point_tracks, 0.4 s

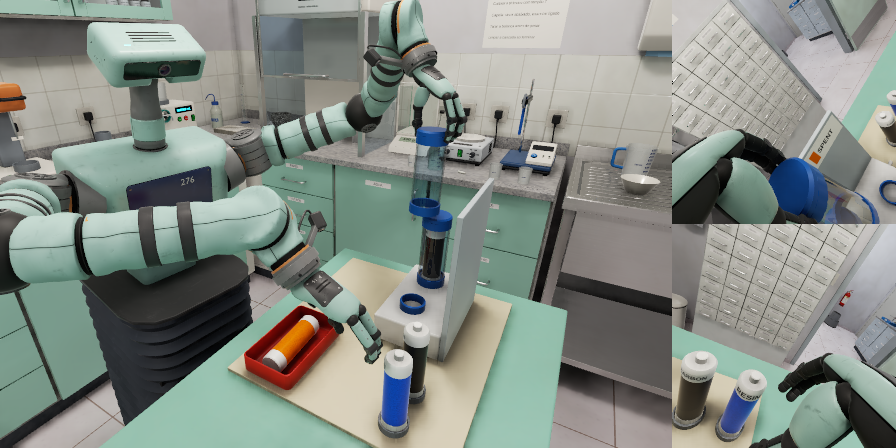R 26 155 542, 27 79 55, 65 27 -71, 55, tips 13 6 105, 17 73 106, 3 73 106. L 173 -161 712, 0 91 42, -69 -30 66, 50, tips 12 -7 104, 18 -70 105, 3 -70 106. Base. Camera 536, 0 -91 -42
0: (329.2, 274.0, 0.475)
1: (335.9, 325.1, 0.568)
2: (374.0, 351.4, 0.515)
3: (0.013, 0.006, 0.105)
4: (0.017, 0.073, 0.106)
5: (0.003, 0.073, 0.106)
10: (440.1, 59.5, 0.662)
11: (416.5, 129.5, 0.735)
12: (450.0, 135.6, 0.688)
13: (0.012, -0.007, 0.104)
14: (0.018, -0.070, 0.105)
15: (0.003, -0.070, 0.106)
base: (0.000, 0.000, 0.000)

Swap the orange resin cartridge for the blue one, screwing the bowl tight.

0: (332.9, 303.8, 0.441)
1: (355.0, 335.8, 0.544)
2: (394.1, 368.4, 0.489)
10: (440.1, 59.4, 0.662)
11: (419.9, 130.0, 0.730)
12: (446.1, 134.8, 0.693)
13: (0.014, -0.034, 0.099)
14: (0.017, -0.052, 0.102)
15: (0.004, -0.061, 0.104)
